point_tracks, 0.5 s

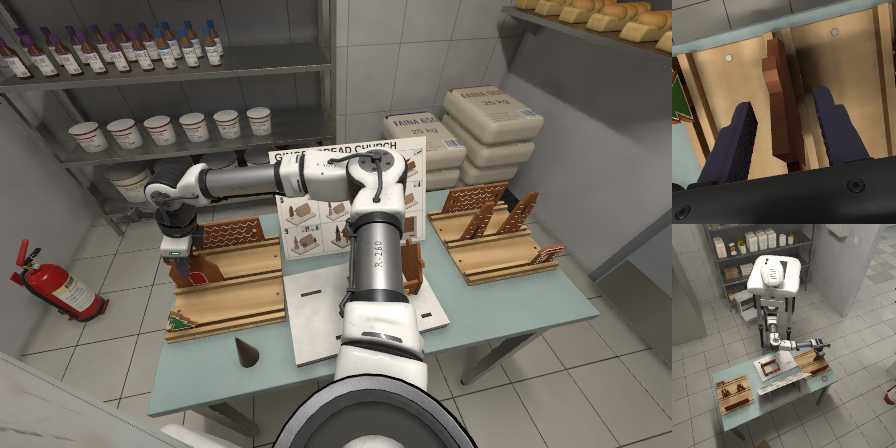R -350 90 638, -25 70 67, -20 -72 67, 43. Base. Head 19 47. Camera 637, 0 -68 -73
0: (178.1, 226.4, 0.557)
1: (182.6, 273.2, 0.617)
2: (187.3, 251.2, 0.659)
base: (0.000, 0.000, 0.000)
head: (0.331, 0.821)

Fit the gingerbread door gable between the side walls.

0: (178.0, 226.5, 0.557)
1: (184.0, 266.8, 0.629)
2: (186.0, 257.0, 0.647)
